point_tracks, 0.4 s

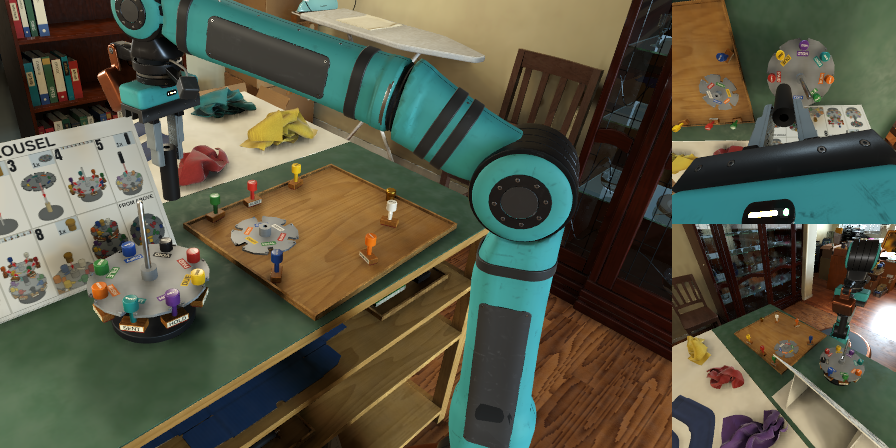R -268 -111 866, -7 85 53, -56 41 -72, 27. Camera 1523, 7 -85 -53
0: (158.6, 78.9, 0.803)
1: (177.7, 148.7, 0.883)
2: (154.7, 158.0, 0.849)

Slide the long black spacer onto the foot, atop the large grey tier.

0: (120.1, 70.8, 0.773)
1: (136.2, 146.6, 0.844)
2: (125.2, 150.7, 0.829)
